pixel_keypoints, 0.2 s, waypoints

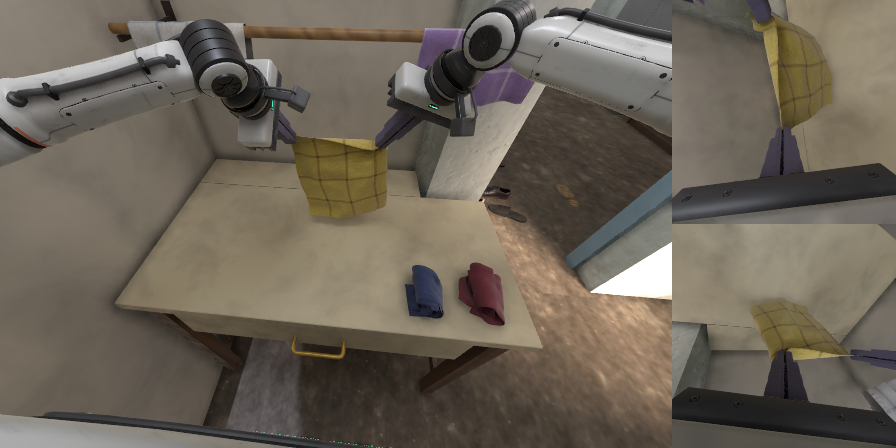R 100 -179 538, -36 18 92, -93 -16 -33, 2. L -102 -190 551, 15 0 99, -8 100 1, 2. Base. Head 6 49. Camera 1358, 0 -66 -75

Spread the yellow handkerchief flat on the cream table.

R579338560550385550539381547 L435347556455382545456373545 B500500500
